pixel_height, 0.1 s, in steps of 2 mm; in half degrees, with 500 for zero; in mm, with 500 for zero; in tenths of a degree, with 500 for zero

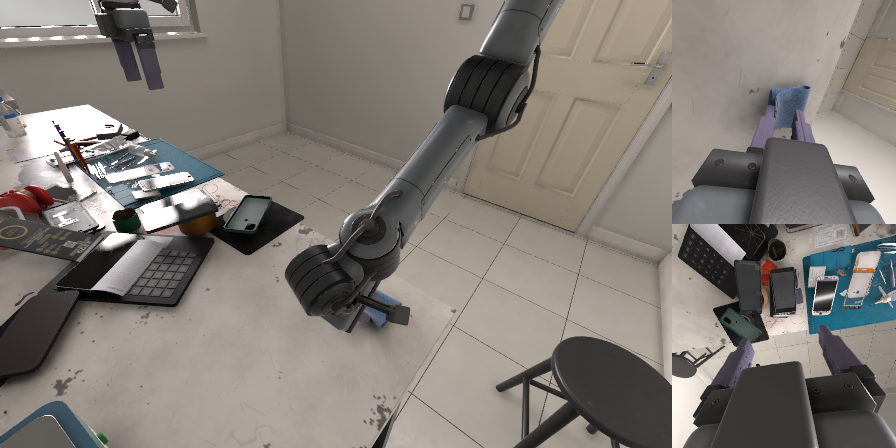R -403 151 712, 0 100 0, -76 0 65, 94. L 72 446 366, 39 79 47, 51 -61 61, 27. Base. Camera 1227, 2 59 81, 100 -4 0

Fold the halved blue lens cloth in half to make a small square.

R142078538 L360302402492500507534 B500500500
